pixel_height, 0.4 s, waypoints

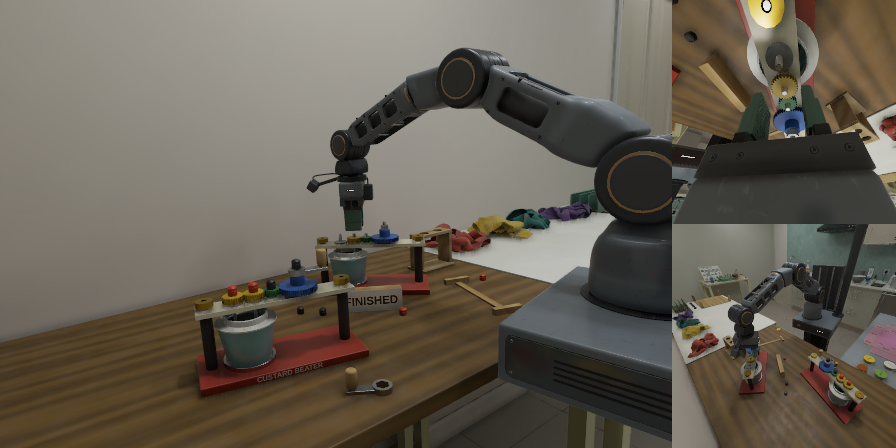R 32 201 1019, 0 100 0, 13 0 99, 41. Base. Camera 365, -1 19 98, 100 6 0

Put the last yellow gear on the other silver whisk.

R384206206500499503506 B500500500
